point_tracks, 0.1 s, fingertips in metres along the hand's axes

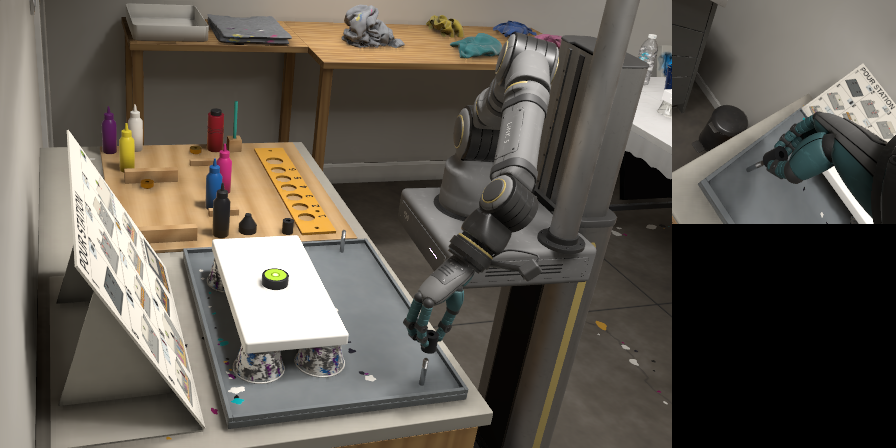R 134 159 1143, -12 90 42, -86 13 -50, 14, tips 13 26 104, 18 53 105, 4 51 105. Base. Camera 741, 10 -89 -45
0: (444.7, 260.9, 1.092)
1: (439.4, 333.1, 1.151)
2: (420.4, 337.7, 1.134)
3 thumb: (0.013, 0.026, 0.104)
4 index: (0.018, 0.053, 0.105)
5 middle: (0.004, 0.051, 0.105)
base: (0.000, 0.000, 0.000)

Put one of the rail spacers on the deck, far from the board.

0: (443.5, 267.2, 1.096)
1: (434.6, 339.8, 1.152)
2: (423.1, 342.6, 1.142)
3 thumb: (0.014, 0.039, 0.100)
4 index: (0.017, 0.044, 0.102)
5 middle: (0.003, 0.047, 0.103)
